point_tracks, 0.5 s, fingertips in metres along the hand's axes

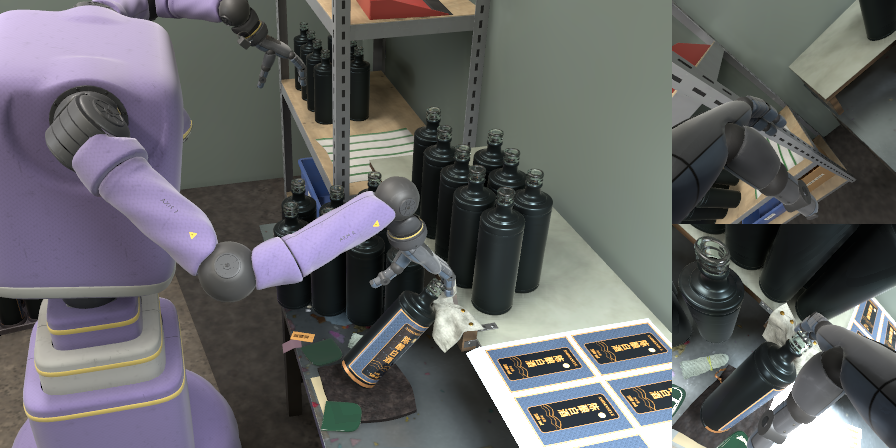R 123 114 1349, -34 83 44, 91 17 37, 83, tips 16 -20 99, 26 119 88, 7 119 88. L -132 -345 1852, 1 84 54, -97 13 -20, 83, tips 17 11 104, 26 -92 107, 7 -92 107. Camera 1029, 0 -85 -53
0: (431.6, 231.4, 1.297)
1: (378.9, 283.7, 1.330)
2: (430.0, 292.0, 1.368)
3 thumb: (0.016, -0.020, 0.099)
4 index: (0.026, 0.119, 0.088)
5 middle: (0.007, 0.119, 0.088)
10: (278.2, 31.9, 1.787)
11: (259.5, 82.4, 1.842)
12: (301.3, 78.3, 1.862)
13 thumb: (0.017, 0.011, 0.104)
14 index: (0.026, -0.092, 0.107)
15 middle: (0.007, -0.092, 0.107)

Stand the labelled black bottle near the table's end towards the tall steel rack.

0: (431.6, 232.3, 1.298)
1: (382.0, 285.1, 1.333)
2: (427.0, 292.4, 1.367)
3 thumb: (0.018, 0.010, 0.107)
4 index: (0.026, 0.090, 0.100)
5 middle: (0.007, 0.101, 0.097)
10: (278.2, 31.8, 1.788)
11: (259.5, 82.4, 1.842)
12: (301.3, 78.3, 1.862)
